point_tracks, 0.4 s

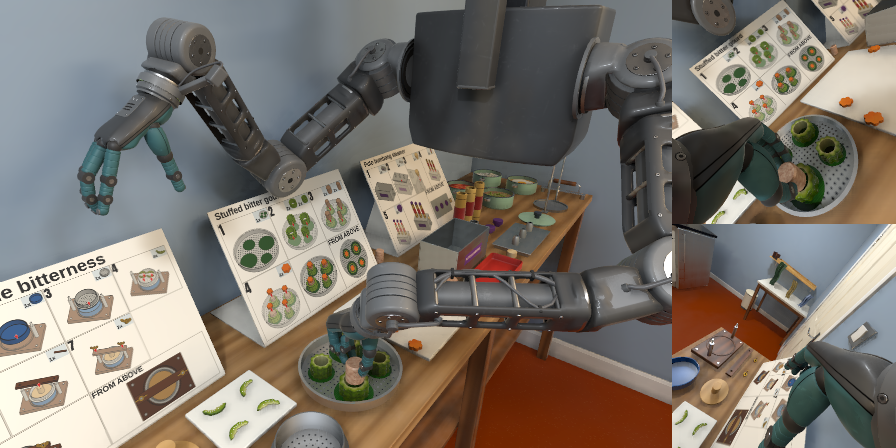R -279 -42 607, 0 92 40, -63 31 -71, 96, tips 15 -12 123, 21 106 124, 4 106 125, -13 107 122. L 33 239 734, 1 92 40, 54 33 -77, 26, tips 15 -25 124, 24 -66 125, 6 -66 125, -10 -42 56. Camera 1427, 0 -92 -40
0: (124.7, 107.8, 0.559)
1: (177.4, 183.8, 0.648)
2: (99.6, 204.6, 0.566)
3: (0.015, -0.012, 0.123)
4: (0.021, 0.106, 0.124)
5: (0.004, 0.106, 0.125)
6: (-0.013, 0.107, 0.122)
10: (354.5, 302.2, 0.686)
11: (361.7, 368.4, 0.716)
12: (346.4, 353.1, 0.752)
13: (0.015, -0.025, 0.124)
14: (0.024, -0.066, 0.125)
15: (0.006, -0.066, 0.125)
16: (-0.010, -0.042, 0.056)

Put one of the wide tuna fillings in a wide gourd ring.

0: (124.7, 107.6, 0.559)
1: (177.4, 183.6, 0.648)
2: (99.5, 204.4, 0.566)
10: (354.4, 307.5, 0.693)
11: (358.4, 370.4, 0.728)
12: (348.1, 359.9, 0.752)
13: (0.016, -0.038, 0.121)
14: (0.023, -0.059, 0.124)
15: (0.006, -0.060, 0.123)
16: (-0.010, -0.041, 0.057)
